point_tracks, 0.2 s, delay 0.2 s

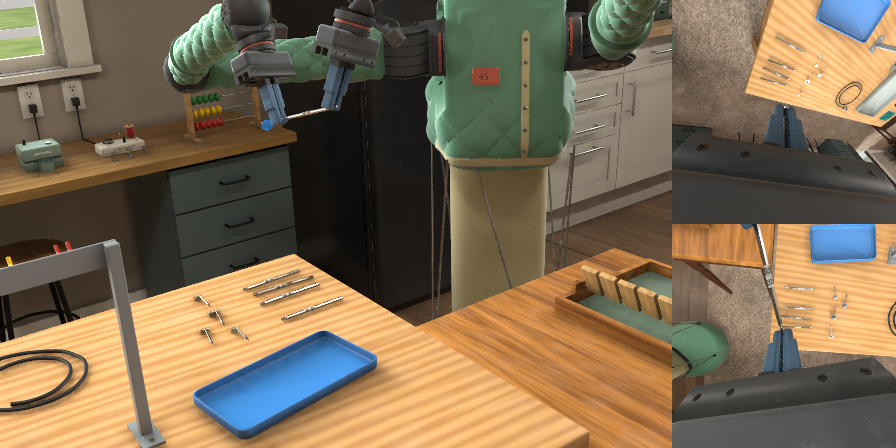R -105 -193 1371, 29 96 -4, -65 17 -74, 2. L -7 -207 1283, -27 93 24, -67 0 -74, 5. Camera 1402, -6 -93 -36
0: (258.5, 55.2, 1.376)
1: (281.6, 117.0, 1.379)
2: (273.1, 117.8, 1.363)
10: (349.7, 31.8, 1.254)
11: (325.8, 100.8, 1.274)
12: (335.5, 102.6, 1.292)

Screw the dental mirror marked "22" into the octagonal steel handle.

0: (240.6, 60.8, 1.343)
1: (280.2, 115.7, 1.377)
2: (273.7, 120.5, 1.364)
10: (362.6, 38.1, 1.278)
11: (328.6, 100.1, 1.277)
12: (336.3, 104.6, 1.291)
